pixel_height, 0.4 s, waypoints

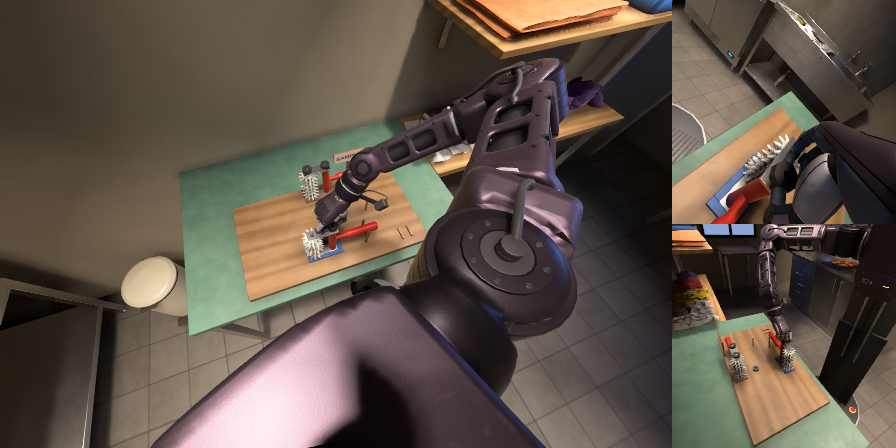R -12 560 291, 1 100 0, -88 1 -48, 12, tips 13 22 90, 16 56 91, 5 38 53, -8 35 48, -18 34 43. Base. Head -39 62. Camera 709, 0 88 47, 100 0 0

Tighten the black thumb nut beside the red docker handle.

R331227148500556501488t502509497i501490496m500500500r500501499l500501500 B500500500
